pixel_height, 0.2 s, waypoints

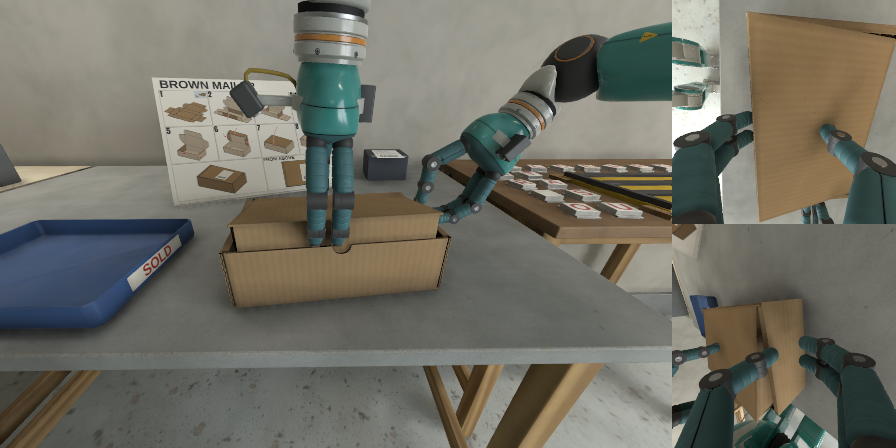R 142 140 356, -67 74 -4, 74 67 6, 22, tips 0 -15 143, 12 24 147, -12 24 147. L -14 117 265, -6 99 9, -11 -10 99, 73, tips 0 49 146, 12 -40 146, -12 -41 146. Base. Head 0 26. Camera 217, 0 44 90, 100 0 0

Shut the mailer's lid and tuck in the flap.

R445184108508493487497t500500500i500500500m500500500 L322227088483499498489t500491501i500502500m500500500 B500500500 E499500
